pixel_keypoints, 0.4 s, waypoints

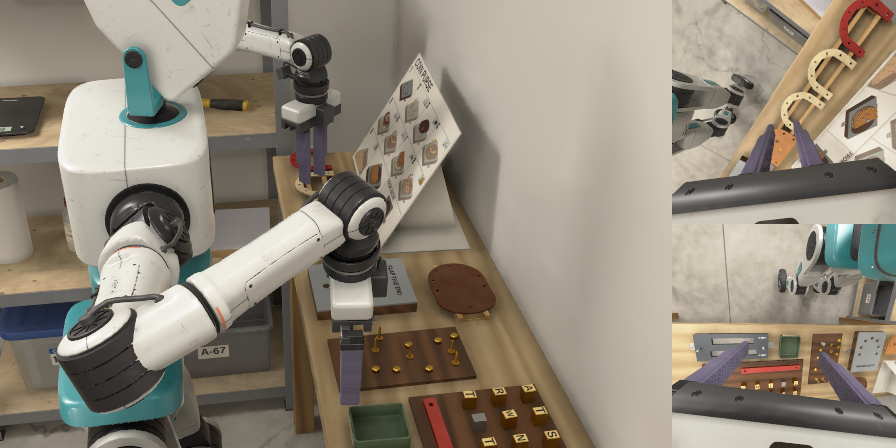R 14 168 1114, -1 73 68, -4 -68 73, 128. L -49 -105 1741, -1 85 53, 63 -41 66, 34. Base. Camera 957, 0 -85 -53

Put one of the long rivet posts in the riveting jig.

R560607611540737629550606602 L475343500 B500500500
